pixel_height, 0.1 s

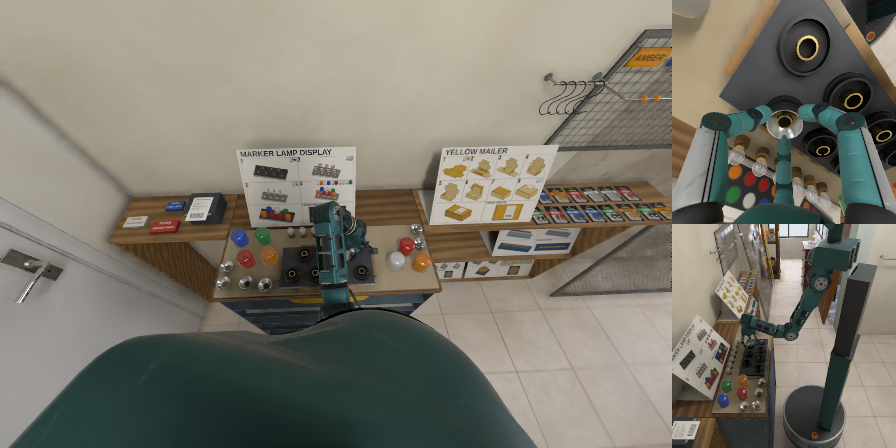R 46 701 371, 0 100 0, -97 0 -25, 37, tips 0 -26 152, 24 14 151, -24 14 151. Base. Head 25 55. Camera 759, 0 82 57, 100 0 0

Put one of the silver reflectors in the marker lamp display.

R348250057500500500485t500503499i496497499m504498499 B500500500 E500500
